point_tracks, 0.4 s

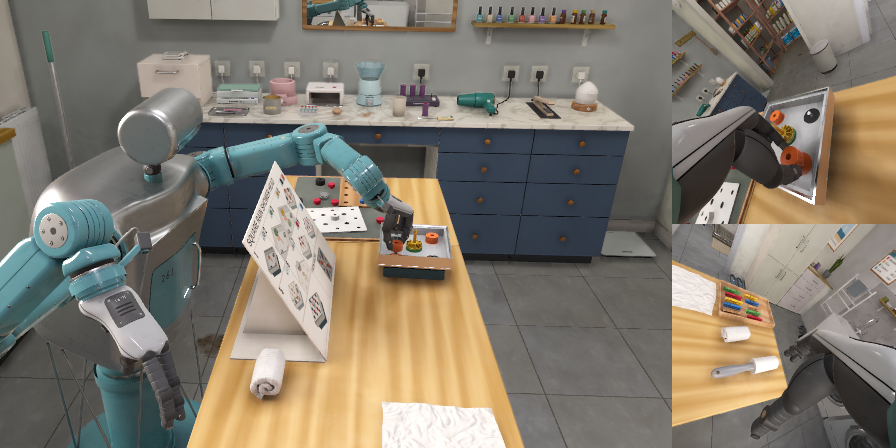R -235 208 741, -1 90 44, 70 32 -63, 96, tips 15 -12 123, 21 106 124, 4 106 125. L 149 44 1438, -1 90 44, -78 27 -57, 15, tips 15 -25 124, 15 -66 125, 7 -44 63. Base. Camera 1588, 1 -90 -44
0: (136.0, 309.0, 0.688)
1: (126.7, 366.4, 0.778)
2: (173.3, 412.5, 0.704)
3: (0.015, -0.012, 0.123)
4: (0.021, 0.106, 0.124)
5: (0.004, 0.106, 0.125)
10: (398.5, 196.0, 1.385)
11: (390.6, 243.1, 1.428)
12: (400.8, 239.0, 1.448)
13: (0.015, -0.025, 0.124)
14: (0.015, -0.066, 0.125)
15: (0.007, -0.044, 0.063)
base: (0.000, 0.000, 0.000)

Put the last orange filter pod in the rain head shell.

0: (136.0, 308.9, 0.688)
1: (126.7, 366.4, 0.778)
2: (173.3, 412.4, 0.704)
10: (398.1, 202.0, 1.392)
11: (392.5, 247.9, 1.439)
12: (398.4, 245.5, 1.450)
13: (0.016, -0.039, 0.120)
14: (0.017, -0.052, 0.121)
15: (0.007, -0.045, 0.063)
